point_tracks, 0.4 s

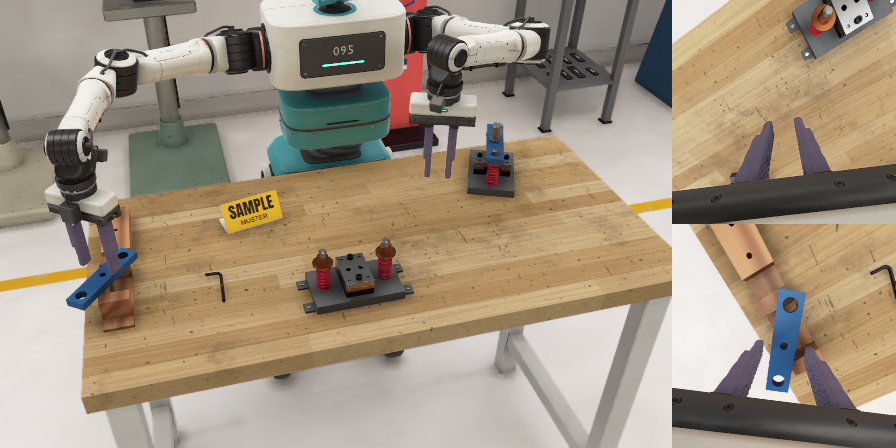R -463 74 1381, 2 81 59, 92 21 -32, 60. L 213 -112 1474, 2 80 60, -99 -7 12, 31. Base. Camera 976, -1 -80 -59
0: (84.3, 210.8, 1.310)
1: (81.7, 256.2, 1.394)
2: (115.0, 265.7, 1.368)
10: (441.0, 118.1, 1.403)
11: (424.7, 168.6, 1.477)
12: (449.1, 170.1, 1.471)
base: (0.000, 0.000, 0.000)

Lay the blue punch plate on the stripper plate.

0: (85.5, 214.2, 1.314)
1: (82.9, 259.3, 1.398)
2: (116.1, 268.8, 1.372)
